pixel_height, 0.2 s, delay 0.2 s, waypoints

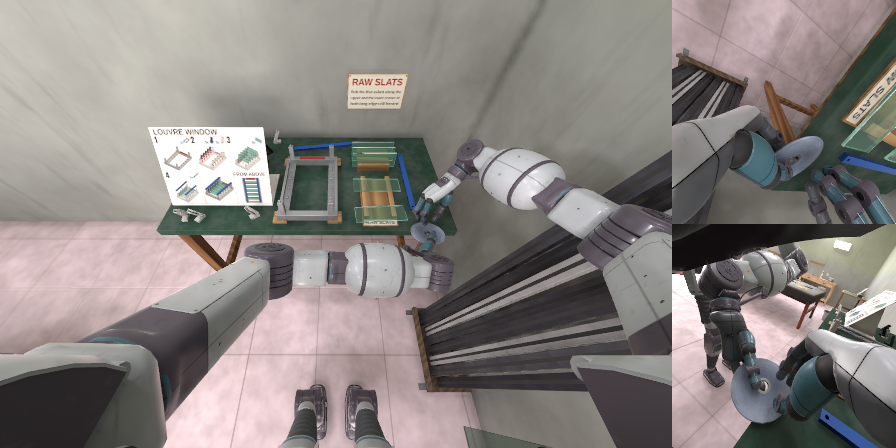R 348 670 504, -2 96 -28, -96 -10 -26, 24, tips 22 35 153, 34 80 155, 9 80 154. L 356 709 446, 47 7 88, 3 -100 7, 0, tips 21 -46 153, 34 -64 155, 9 -61 151. Base. Head 0 54. Camera 725, 0 81 58, 100 0 0

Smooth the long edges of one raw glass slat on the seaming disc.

R426222029501500499500t500500500i500499500m500500500 L429238001499500501500t496477490i496513495m500499502 B500500500
